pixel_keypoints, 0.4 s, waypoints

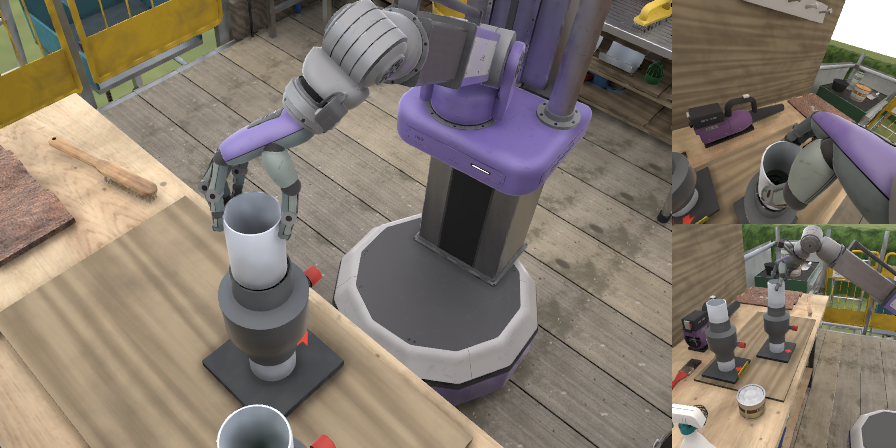R -97 -2 721, -7 92 39, -98 -13 13, 58, tips 14 8 123, 21 80 123, 3 83 123, -13 79 119, -27 76 107. Base. Camera 1779, 0 -66 -75

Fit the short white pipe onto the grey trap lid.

R418368533443524532389514529t498539488i499480497m501482496r501492499l500500500 B500500500
